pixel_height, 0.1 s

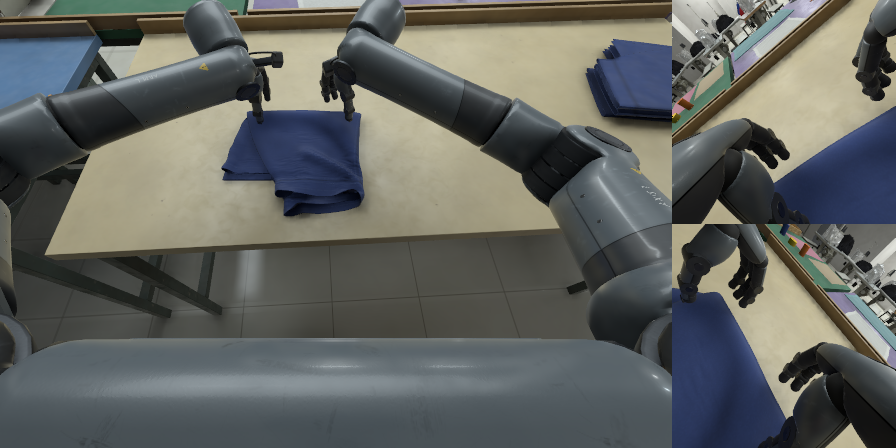R 8 452 554, 4 100 -8, -48 9 88, 69, tips 17 4 124, 27 89 125, 6 90 125, -16 90 121. L -173 453 550, 1 100 -9, 6 -9 -99, 64, tips 16 -7 124, 27 -87 125, 6 -87 125, -16 -88 121. Base. Head 0 62. Camera 512, 0 88 47, 100 0 0

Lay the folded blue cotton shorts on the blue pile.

R338109044500500500502t500500500i500501500m500500500r500501500 L262110043500500500501t500500500i500501500m500501500r500501500 B500500500
